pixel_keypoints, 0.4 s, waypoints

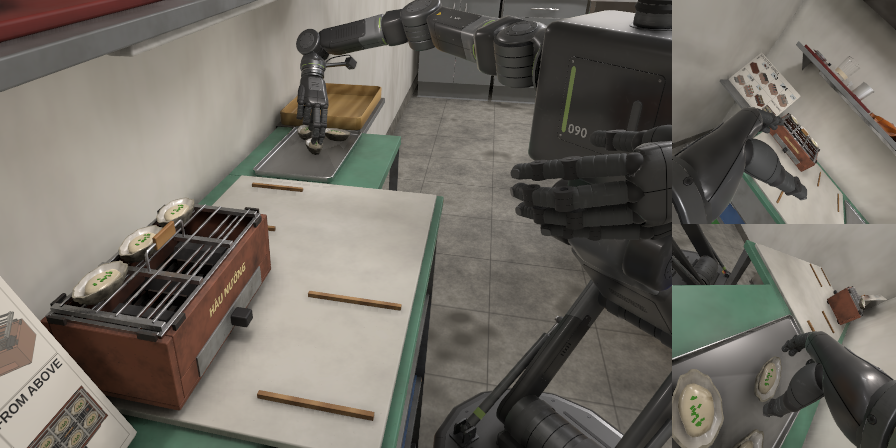R -56 -237 1432, -16 88 45, 18 48 -86, 88, tips 15 -4 125, 24 98 125, 6 99 125, -10 40 66, -22 40 59. L 208 -60 499, -57 -17 80, 79 -37 49, 96, tips 15 12 123, 21 -106 124, 4 -106 125, -13 -107 122, -28 -104 102. Base. Camera 1397, -1 -87 -49

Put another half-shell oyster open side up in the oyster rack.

R484310509475367506481387512t500500500l500500499 L867420499i500500500m500500500 B500500500
